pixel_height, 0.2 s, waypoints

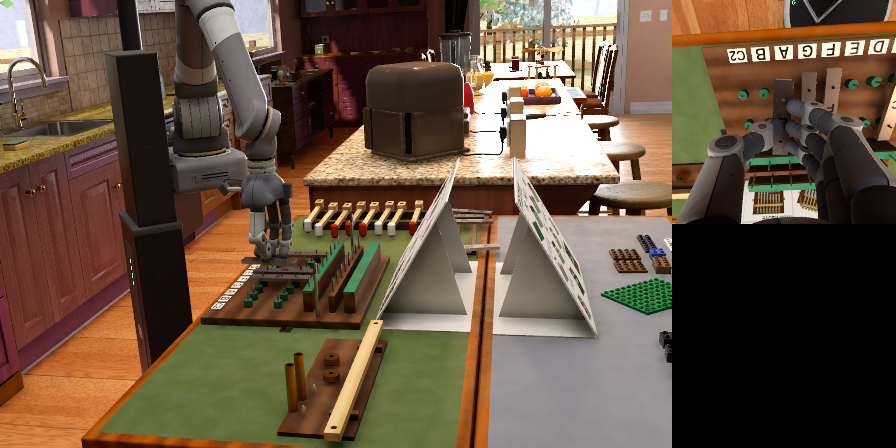R -177 506 1595, 0 100 1, 32 -1 95, 3, tips 0 -14 176, 30 12 178, 0 12 178, -30 12 179. Base. Camera 627, -2 27 96, 100 6 0

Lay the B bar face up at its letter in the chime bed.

R266260105499490500498t500515493i500492497m500493497r500492497 B500500500
